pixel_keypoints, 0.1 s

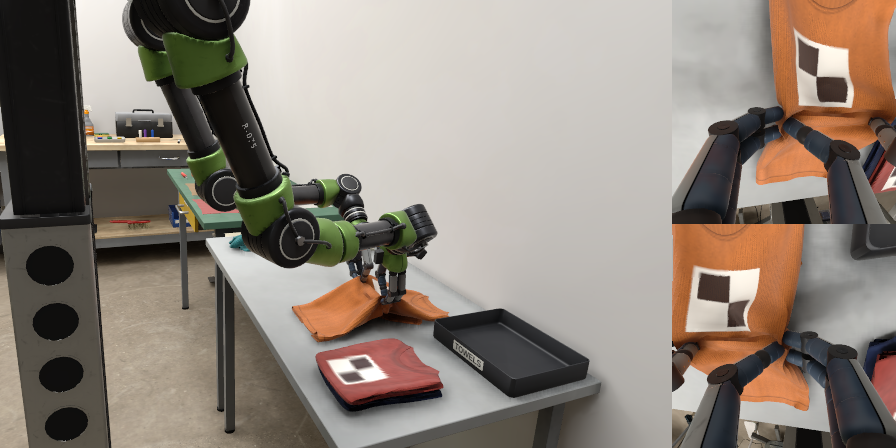R 122 175 1228, -7 90 44, 39 43 -81, 0, tips 0 -8 143, 12 7 144, -12 8 145. L 68 140 1343, 7 99 13, 40 9 -91, 0, tips 0 7 143, 12 -9 145, -12 -9 145. Base. Camera 1372, 5 -96 -27

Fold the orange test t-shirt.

R555540498546599501552609497t500507497i500495498m500494498 L522508500527577497522574502t500493497i500506498m500505498 B500500500
